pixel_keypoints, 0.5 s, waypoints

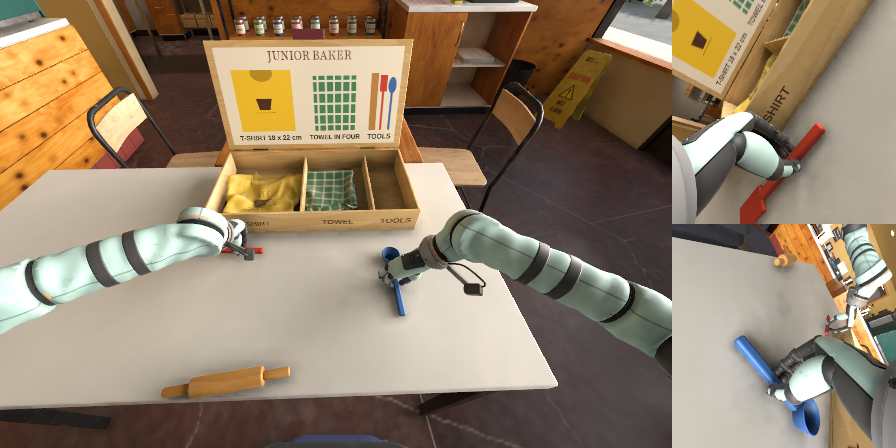R 133 129 562, 0 54 84, -100 4 -2, 12, tips 13 26 105, 18 50 105, 4 50 106. L -236 58 624, -13 65 75, -4 75 -66, 10, tips 13 -26 105, 18 -49 106, 4 -49 106. Base. Head 0 36. Camera 1282, 0 -66 -75

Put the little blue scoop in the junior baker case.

R571551502563586501554586502t502521492i499489495m500492496 L395484501403539506405529495t502480492i499513495m500506497 B500500500 E500500
